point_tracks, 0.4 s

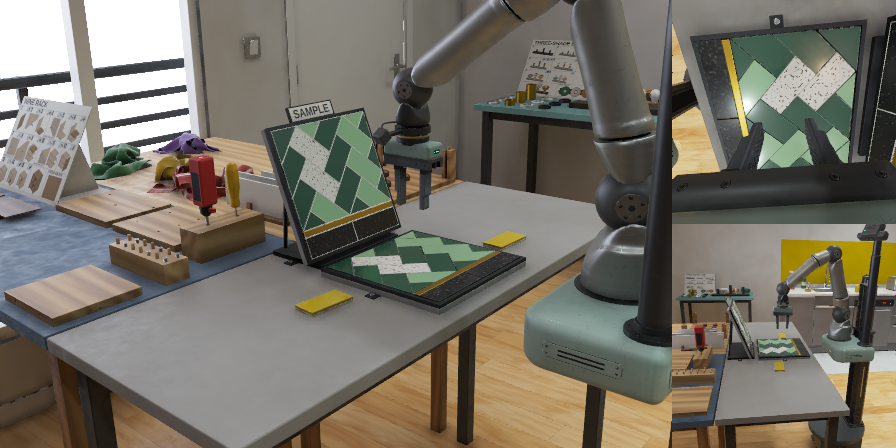R 153 -46 1479, 3 95 31, -74 -19 65, 46. Base. Camera 581, -3 -95 -31
0: (411.8, 140.3, 1.442)
1: (425.2, 202.5, 1.458)
2: (398.7, 196.9, 1.501)
base: (0.000, 0.000, 0.000)

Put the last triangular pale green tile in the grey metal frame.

0: (412.6, 139.7, 1.441)
1: (426.3, 201.9, 1.456)
2: (399.7, 196.5, 1.499)
